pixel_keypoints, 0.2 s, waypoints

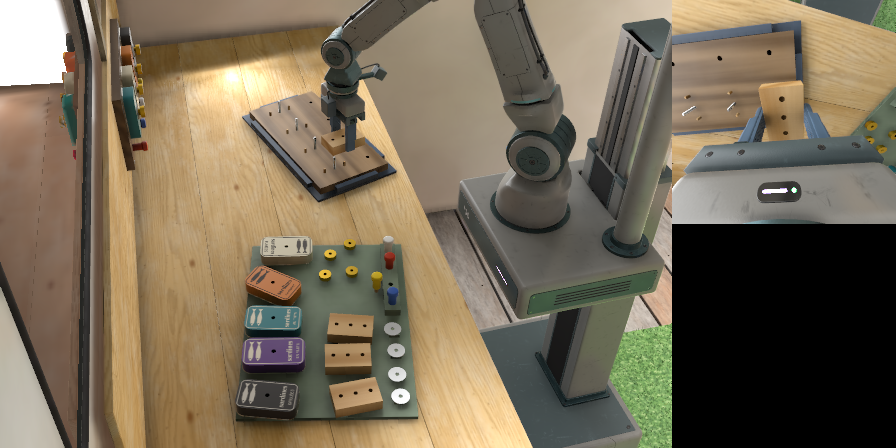R 15 -188 1812, 1 75 66, 50 57 -66, 51. Base. Camera 1174, -1 -75 -66

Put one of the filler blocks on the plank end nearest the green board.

R506300510499358508513380511 B500500500
